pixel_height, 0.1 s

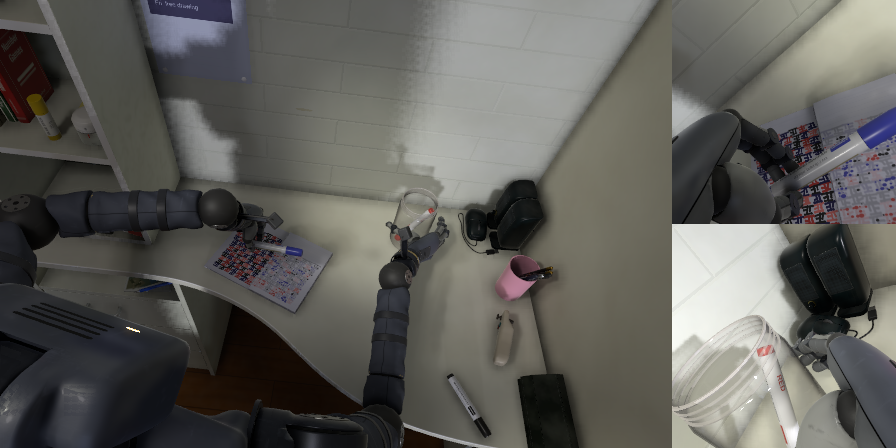R 283 876 691, -12 34 93, 99 -1 13, 96, tips 15 -23 117, 21 114 119, 3 115 121, -13 115 117, -28 112 97. L -117 842 578, 4 99 -15, -20 -14 -97, 12, tips 15 -34 124, 23 -61 125, 6 -61 125, -10 -42 56, -22 -41 51. Camera 957, 7 79 61, 100 -9 0

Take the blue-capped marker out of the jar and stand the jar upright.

R415222081t500500500i500501499m500502499r500502499l500503498 L253242115500500500488t501491497i499504499m500504499r500500500l500500500
